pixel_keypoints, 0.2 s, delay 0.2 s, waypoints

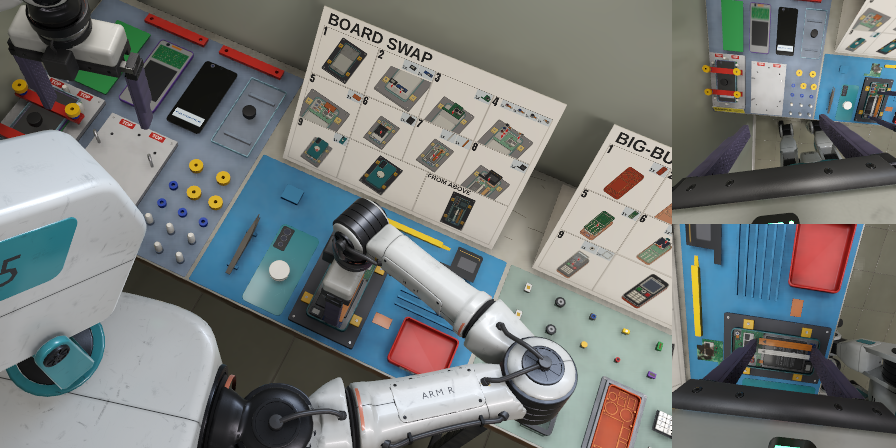R 17 113 1224, -7 42 90, -42 81 -41, 100. L -333 -162 1009, -7 43 90, 98 21 -2, 128. Base. Camera 2031, 7 -43 -90

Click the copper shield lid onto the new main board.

R518555490521566484501626497 L240243500 B500500500
